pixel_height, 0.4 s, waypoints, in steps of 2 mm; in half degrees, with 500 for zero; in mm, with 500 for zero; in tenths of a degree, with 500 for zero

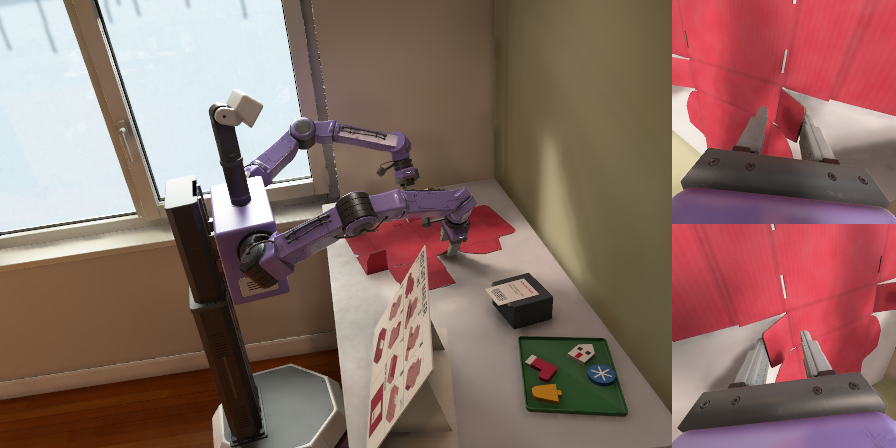R 219 969 1510, -11 90 41, -24 -43 87, 46. L 138 969 1811, 11 91 -41, -24 42 87, 45. Base. Camera 1825, -7 49 87, 99 13 0

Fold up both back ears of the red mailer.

R441230441508500502499 L415201441492500498499 B500500500
